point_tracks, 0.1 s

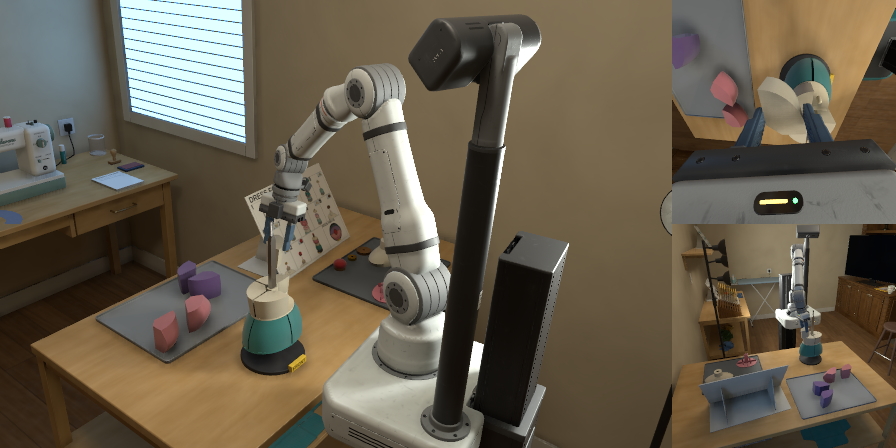R -153 47 1523, -19 93 31, 87 31 -39, 48. Base. Camera 977, 4 -91 -42
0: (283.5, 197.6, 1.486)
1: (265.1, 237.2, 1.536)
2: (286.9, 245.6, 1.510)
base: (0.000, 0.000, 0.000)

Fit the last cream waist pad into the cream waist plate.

0: (299.3, 203.0, 1.449)
1: (281.6, 243.5, 1.501)
2: (301.2, 251.8, 1.474)
